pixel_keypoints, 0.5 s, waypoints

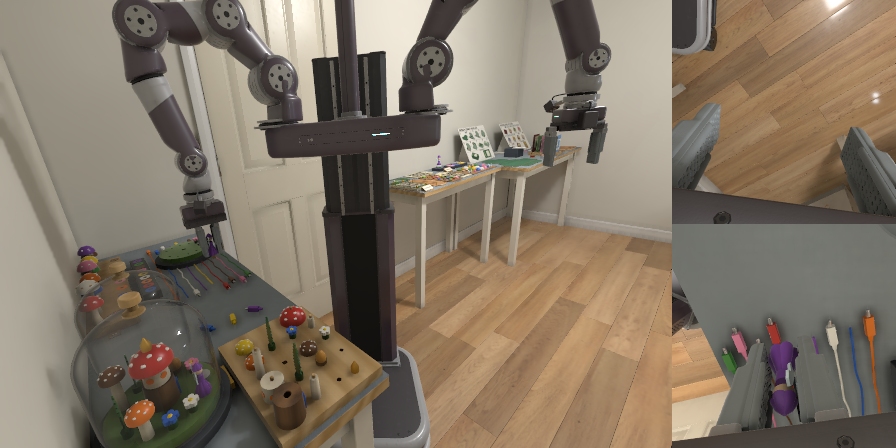R -319 66 776, 9 94 31, -83 25 -51, 22. L 591 -161 759, 8 94 32, 99 -5 -10, 94. Base. Camera 1199, -8 -94 -32

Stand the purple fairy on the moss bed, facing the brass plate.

R354460705369512693358517702 L740328501756401501708406501 B500500500
